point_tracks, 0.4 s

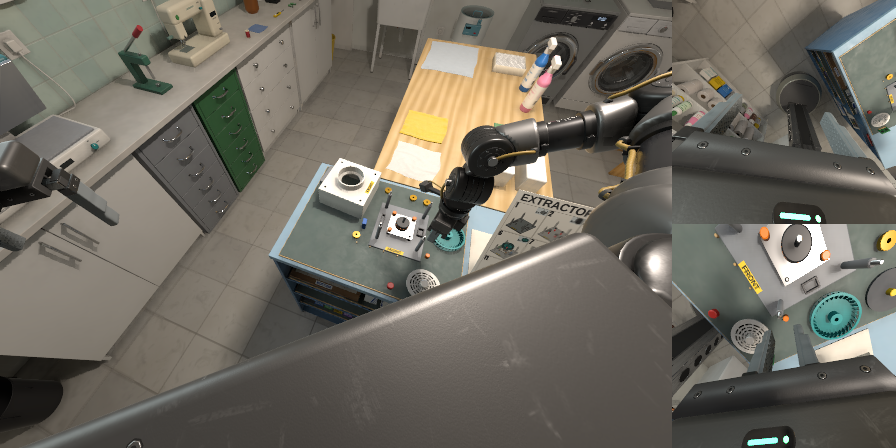R 282 28 691, 0 52 85, 60 -68 42, 28. L -386 6 339, 0 53 85, 94 -29 18, 110. Base. Head -20 58. Camera 743, 0 -53 -85
0: (450.6, 208.6, 0.588)
1: (429.9, 238.6, 0.681)
2: (437.0, 226.9, 0.701)
10: (-57.2, 164.3, 0.237)
11: (111.8, 214.1, 0.351)
12: (5.8, 241.2, 0.327)
base: (0.000, 0.000, 0.000)
head: (-0.347, 1.012)

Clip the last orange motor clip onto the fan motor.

0: (454.2, 218.2, 0.604)
1: (435.7, 247.3, 0.694)
2: (438.0, 233.7, 0.718)
10: (-57.1, 164.5, 0.237)
11: (111.7, 214.2, 0.351)
12: (5.9, 241.1, 0.328)
head: (-0.345, 1.012)
